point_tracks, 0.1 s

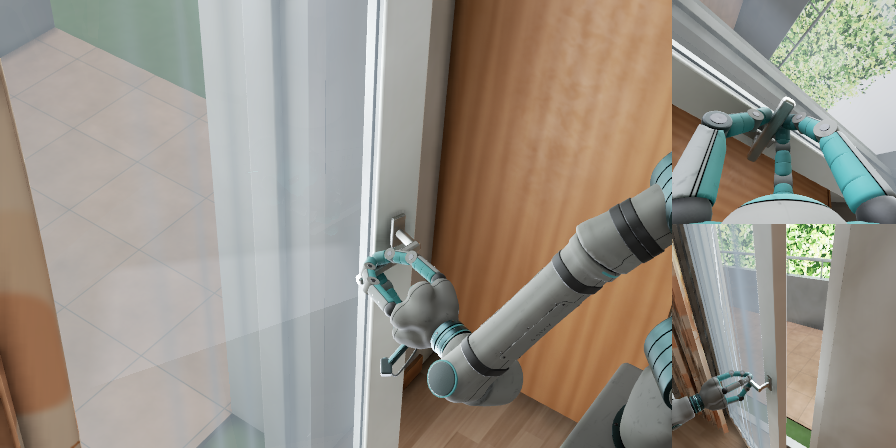R 65 65 1803, -56 -56 61, -13 -67 -73, 9, tips 0 -29 178, 5 2 177, -7 2 177. Camera 2302, 1 -74 -67
0: (420.5, 308.9, 1.729)
1: (376.5, 269.2, 1.813)
2: (374.6, 257.8, 1.792)
3: (0.000, -0.029, 0.178)
4: (0.005, 0.002, 0.177)
5: (-0.007, 0.002, 0.177)

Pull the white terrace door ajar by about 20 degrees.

0: (421.2, 311.9, 1.725)
1: (378.0, 274.8, 1.815)
2: (375.1, 257.8, 1.784)
3: (0.000, 0.001, 0.161)
4: (-0.027, -0.016, 0.146)
5: (0.026, -0.016, 0.146)
